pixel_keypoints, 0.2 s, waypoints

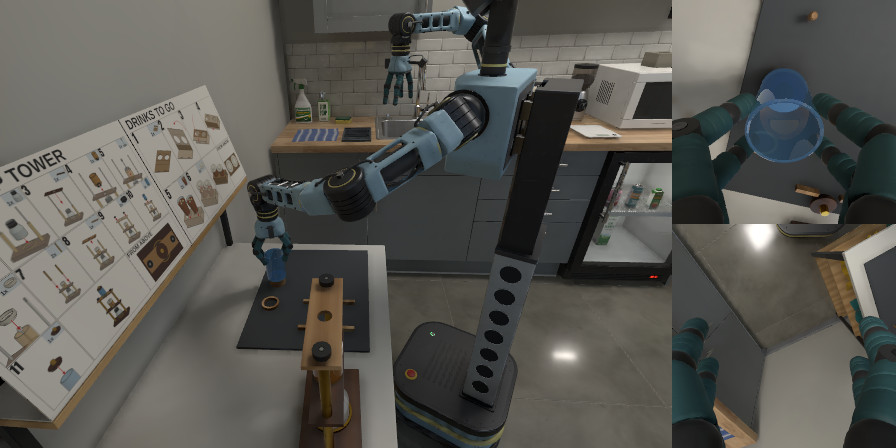R 217 -440 1220, 4 86 50, -55 44 -71, 112, tips 19 -66 131, 19 66 131, -19 66 131, -19 -66 131. L -187 96 1057, 4 86 50, 96 -17 22, 41, tips 19 29 130, 19 -28 131, -19 -29 131, -19 29 131. Base. Camera 719, -3 -86 -50

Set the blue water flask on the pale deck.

R563254500568305500553316500 L431482486443532485428537488t500493499i500512497m500513497r500487497 B500500500
